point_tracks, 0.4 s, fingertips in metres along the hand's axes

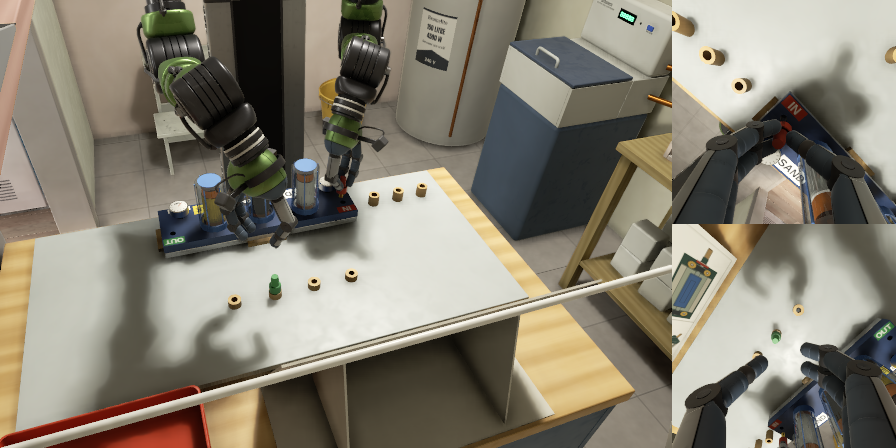R -119 15 825, -5 75 66, -91 -31 28, 35, tips 0 -26 146, 12 26 147, -12 25 147. L 11 -86 1042, -2 72 69, -50 60 -63, 5, tips 0 10 145, 12 -12 147, -12 -12 147. Base. Camera 722, 5 -75 -66
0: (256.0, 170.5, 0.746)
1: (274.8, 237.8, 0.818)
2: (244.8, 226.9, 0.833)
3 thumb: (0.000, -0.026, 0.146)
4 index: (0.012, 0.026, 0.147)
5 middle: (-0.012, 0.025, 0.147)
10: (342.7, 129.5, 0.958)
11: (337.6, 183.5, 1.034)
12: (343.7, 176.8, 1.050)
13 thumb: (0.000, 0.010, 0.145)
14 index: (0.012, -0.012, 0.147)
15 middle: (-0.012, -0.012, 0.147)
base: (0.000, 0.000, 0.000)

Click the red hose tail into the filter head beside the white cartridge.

0: (268.9, 193.4, 0.775)
1: (285.1, 253.4, 0.851)
2: (258.0, 249.0, 0.856)
3 thumb: (0.000, -0.021, 0.144)
4 index: (0.012, 0.022, 0.146)
5 middle: (-0.012, 0.021, 0.146)
10: (339.9, 138.3, 0.955)
11: (339.2, 187.9, 1.040)
12: (344.1, 181.6, 1.051)
13 thumb: (0.000, 0.006, 0.143)
14 index: (0.012, -0.007, 0.145)
15 middle: (-0.012, -0.007, 0.145)
